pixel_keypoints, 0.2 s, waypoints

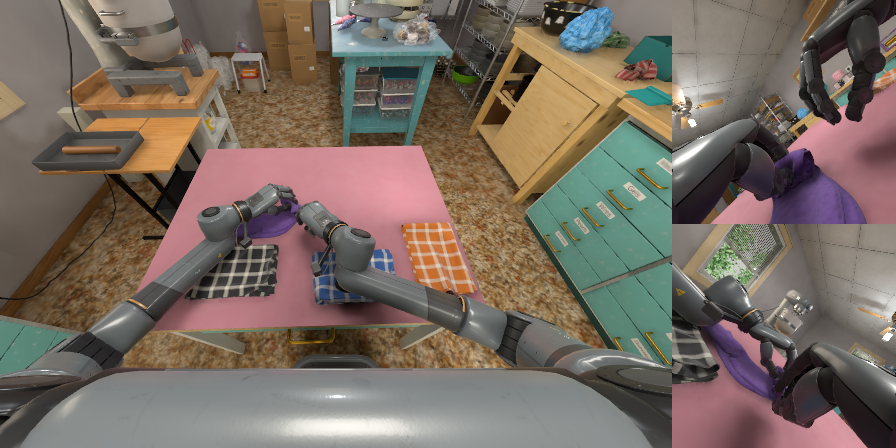R -87 1 641, -31 16 94, -54 -84 -4, 6, tips 17 35 123, 25 59 125, 6 58 125, -14 59 121. L -146 -62 714, 51 7 86, -55 79 26, 2, tips 18 -43 121, 25 -62 125, 6 -61 125, -13 -54 121. Base. Head 0 54. Camera 695, 0 -58 -81

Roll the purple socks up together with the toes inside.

R478487500472507500465491500t500500500i500499500m500500500r500500500 L425460502454472500455466503t503474487i498522491m500512495r500500500 B500500500 E500499
